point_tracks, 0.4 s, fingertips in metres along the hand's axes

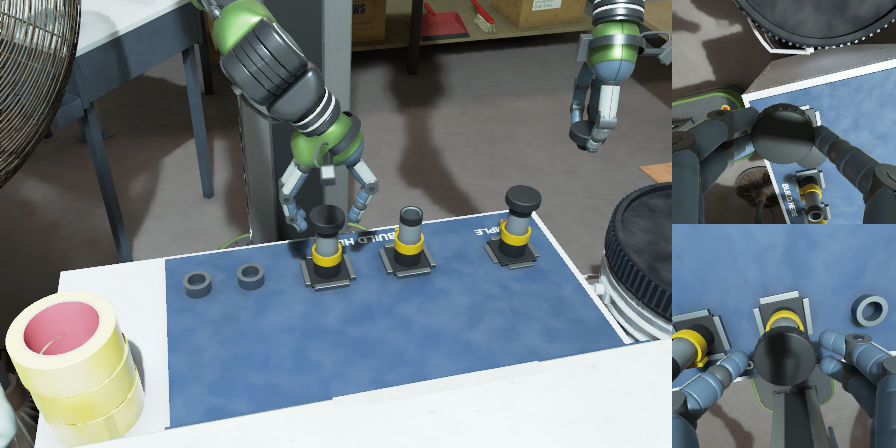R -12 -13 895, -1 78 62, -99 7 -9, 56, tips 0 -37 145, 12 36 147, -12 36 147. L 348 -129 909, 0 78 62, -11 62 -78, 40, tips 0 29 145, 12 -27 146, -12 -28 146. Base. Camera 663, 0 -78 -63
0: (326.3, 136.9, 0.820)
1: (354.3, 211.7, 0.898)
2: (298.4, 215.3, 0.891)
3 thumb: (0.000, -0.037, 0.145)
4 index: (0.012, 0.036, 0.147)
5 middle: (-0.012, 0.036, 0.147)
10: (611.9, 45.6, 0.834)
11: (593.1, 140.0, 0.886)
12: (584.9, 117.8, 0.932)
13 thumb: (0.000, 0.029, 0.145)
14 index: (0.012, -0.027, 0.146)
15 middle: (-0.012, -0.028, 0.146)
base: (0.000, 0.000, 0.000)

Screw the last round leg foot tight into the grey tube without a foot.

0: (326.4, 136.1, 0.820)
1: (353.2, 208.1, 0.903)
2: (300.2, 217.4, 0.887)
3 thumb: (0.000, -0.035, 0.145)
4 index: (0.012, 0.034, 0.147)
5 middle: (-0.012, 0.034, 0.147)
10: (611.9, 45.3, 0.834)
11: (592.1, 136.9, 0.892)
12: (585.9, 120.1, 0.927)
13 thumb: (0.000, 0.019, 0.143)
14 index: (0.012, -0.019, 0.144)
15 middle: (-0.012, -0.018, 0.143)
